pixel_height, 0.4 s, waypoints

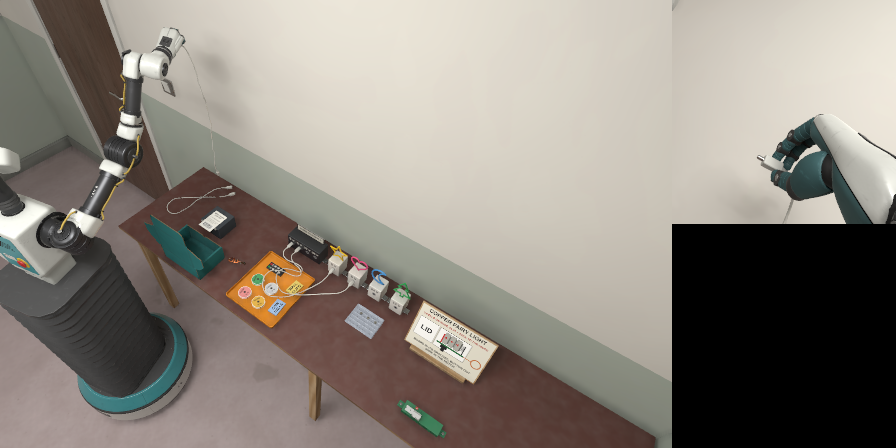R -563 750 1501, -3 57 82, 21 -80 57, 6, tips 15 36 125, 24 58 126, 6 55 125, -10 43 56, -22 42 51. Base. Camera 1617, 3 76 65, 100 -4 0

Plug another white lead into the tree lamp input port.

R172042867500500500494t503528488i497486494m500489494r500500500l501499501 B485425538
